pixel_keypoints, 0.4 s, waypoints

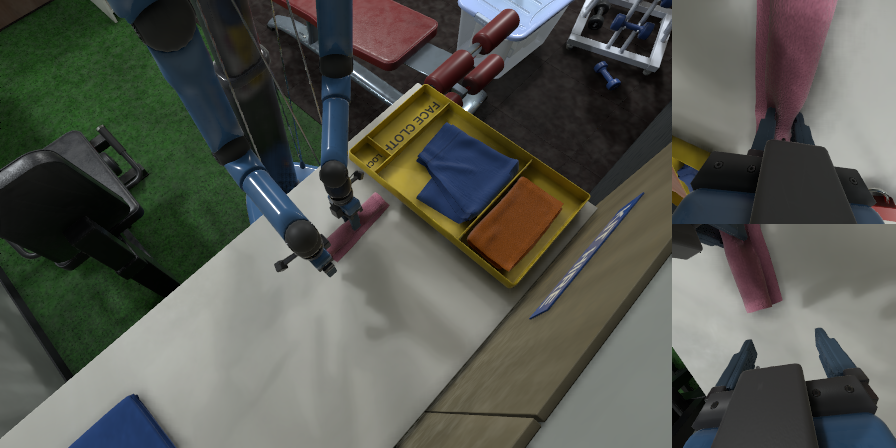R -43 100 1157, 16 32 93, 66 67 -34, 85. L 51 -5 1300, 25 58 77, -66 -48 58, 26. Base. Camera 1206, -4 -41 -91

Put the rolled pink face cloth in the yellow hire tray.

R454540471452540475476585466 L506460504512494498520502501 B500500500
